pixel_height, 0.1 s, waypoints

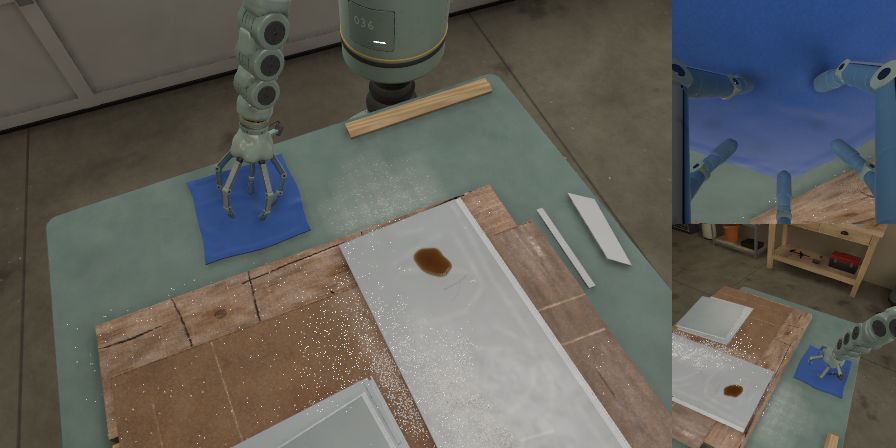R -274 979 683, -22 91 -34, 7 -33 -94, 94, tips 0 -53 192, 50 -16 191, 31 43 191, -31 43 191, -50 -16 191. Camera 1011, -6 84 53, 100 7 0

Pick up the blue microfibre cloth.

R248203031500500499501t500499500i501499500m500500500r500500500l499499499
